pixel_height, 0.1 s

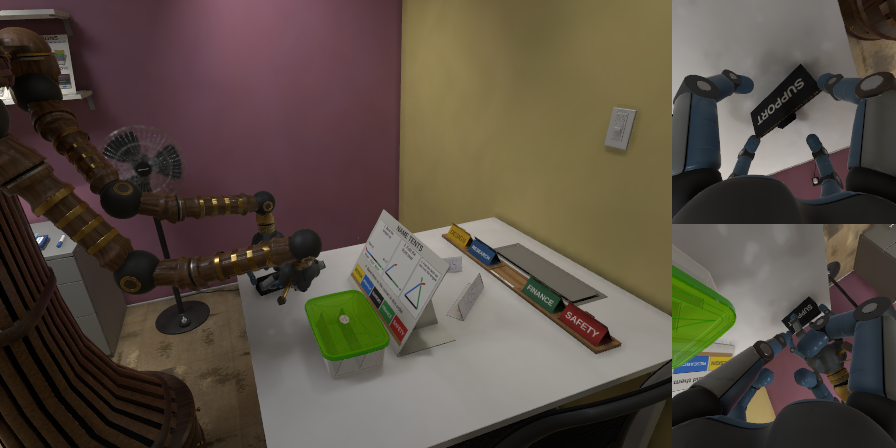R -172 659 1015, -26 75 60, -38 -65 66, 15, tips 0 0 179, 35 0 132, 0 34 132, -34 0 132. L -270 759 1222, 0 100 0, -86 0 -51, 127, tips 0 73 179, 68 0 179, 0 -73 179, -69 0 179. Base. Camera 814, -2 42 91, 100 5 0

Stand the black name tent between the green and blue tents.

R290281155500500500501t500500499i500500500m500500500r500500500 L271269076500500500485t500498500i500500500m500503500r500501500 B500500500
